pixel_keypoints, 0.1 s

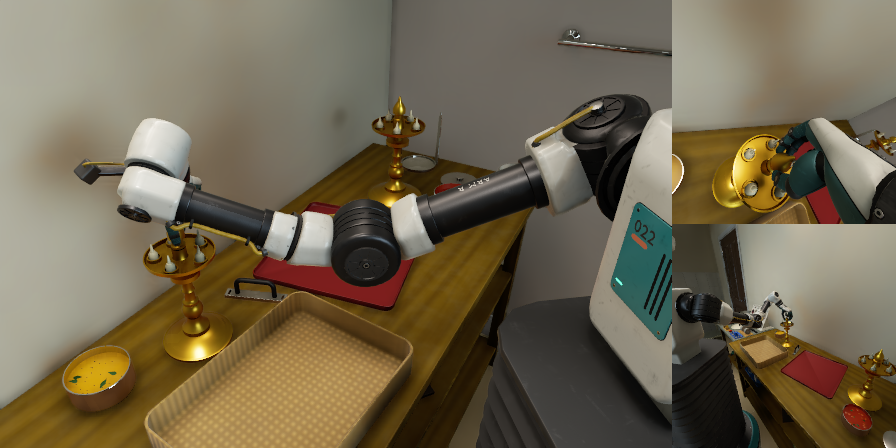R -277 14 872, 1 85 53, -25 -51 82, 22, tips 14 28 124, 24 65 125, 5 65 124, -10 42 57, -22 41 51. Base. Camera 728, -2 -84 -54

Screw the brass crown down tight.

R327416500338517508342504494t503522493i499492498m500493497r499501499l500500500 B500500500
